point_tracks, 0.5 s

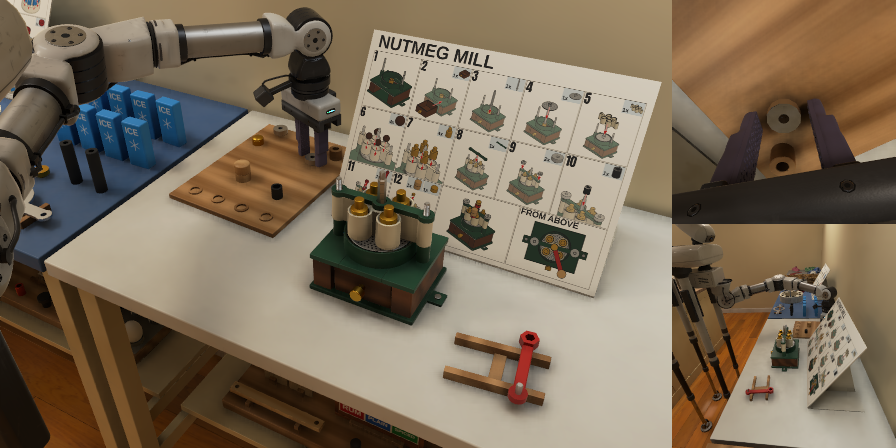R -42 -126 1195, 1 80 60, -62 -46 63, 40. Base. Camera 645, -1 -80 -60
0: (309.1, 91.3, 1.124)
1: (321.7, 159.5, 1.176)
2: (301.6, 146.3, 1.214)
base: (0.000, 0.000, 0.000)

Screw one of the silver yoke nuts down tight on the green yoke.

0: (309.1, 95.1, 1.128)
1: (314.8, 158.4, 1.193)
2: (308.1, 153.9, 1.206)
